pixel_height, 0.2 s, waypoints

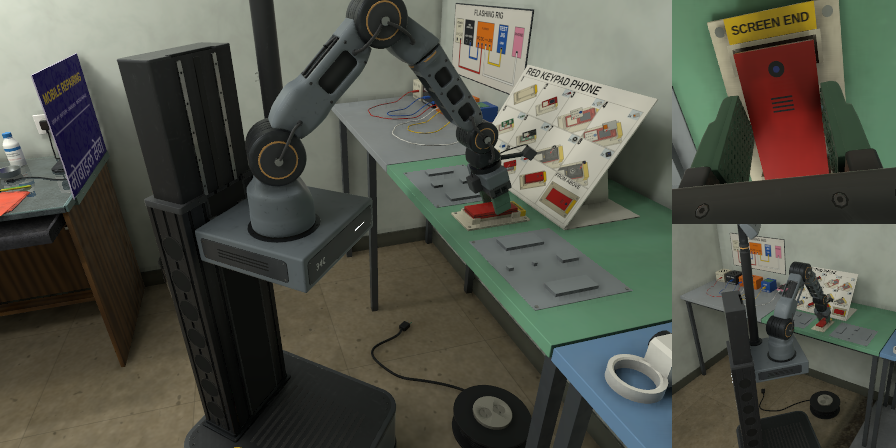R 359 500 998, 35 93 8, 22 0 -98, 48. Base. Camera 540, -3 48 88, 100 6 0

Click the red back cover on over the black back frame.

R495203035500500501490 B500500500
